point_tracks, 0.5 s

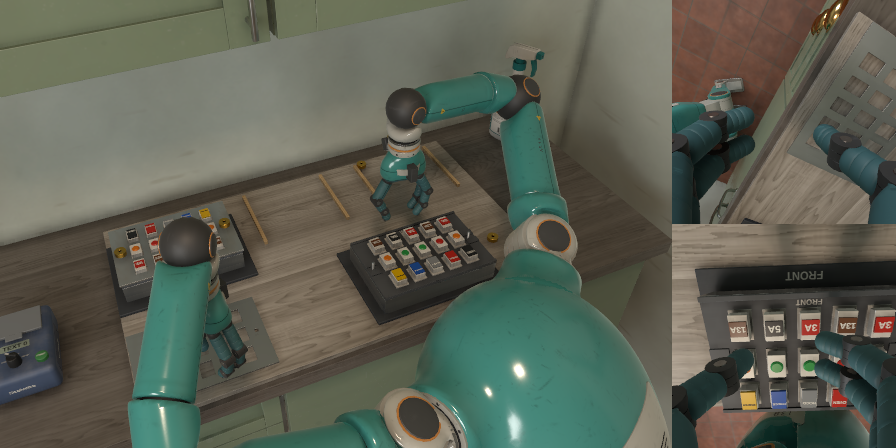R 130 -29 1262, 3 75 66, 92 -28 28, 45, tips 0 -31 145, 12 31 147, -12 31 146. L -187 201 971, 2 75 66, -75 -43 51, 43, tips 0 31 146, 12 -30 147, -12 -30 147. Base. Camera 1880, -3 -75 -66
0: (402.1, 160.1, 1.182)
1: (384.9, 213.0, 1.253)
2: (413.5, 204.1, 1.271)
3: (0.000, -0.031, 0.145)
4: (0.012, 0.031, 0.147)
5: (-0.012, 0.031, 0.146)
10: (201.3, 301.6, 0.891)
11: (201.1, 342.3, 0.987)
12: (227.7, 364.0, 0.955)
13: (0.000, 0.031, 0.146)
14: (0.012, -0.030, 0.147)
15: (-0.012, -0.030, 0.147)
base: (0.000, 0.000, 0.000)

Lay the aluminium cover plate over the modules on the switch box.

0: (402.0, 160.1, 1.182)
1: (384.7, 213.1, 1.253)
2: (413.6, 204.2, 1.271)
5: (-0.012, 0.031, 0.147)
10: (201.3, 301.6, 0.891)
11: (184.6, 328.8, 1.008)
12: (246.0, 379.0, 0.934)
13: (0.000, 0.075, 0.146)
14: (0.012, -0.074, 0.147)
15: (-0.012, -0.073, 0.147)
